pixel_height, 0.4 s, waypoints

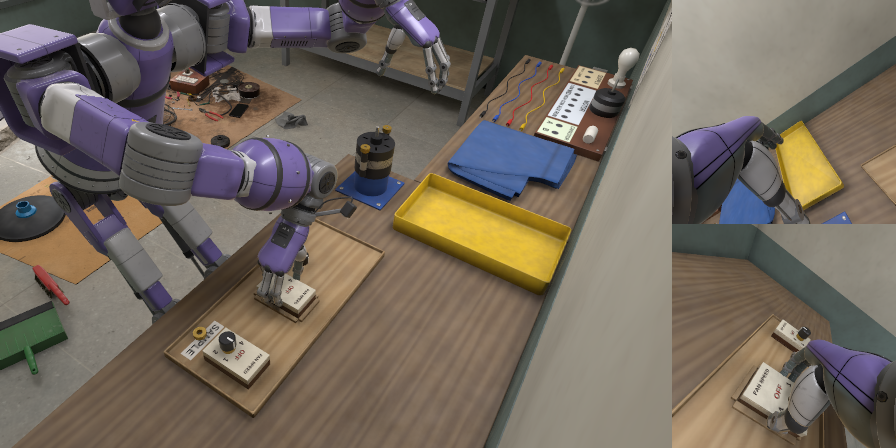R -57 721 604, 0 100 0, -54 0 -84, 52, tips 15 14 125, 23 80 126, 6 80 125, -10 42 56. L 162 420 884, 0 100 0, -86 0 52, 96, tips 15 12 123, 21 -106 124, 4 -106 125, -13 -107 122. Base. Camera 761, 4 67 74, 100 -5 0

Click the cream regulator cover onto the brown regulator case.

R285290030500500501485t504541488i498478496m500479494r500500501 L408078339500500500500 B499500500
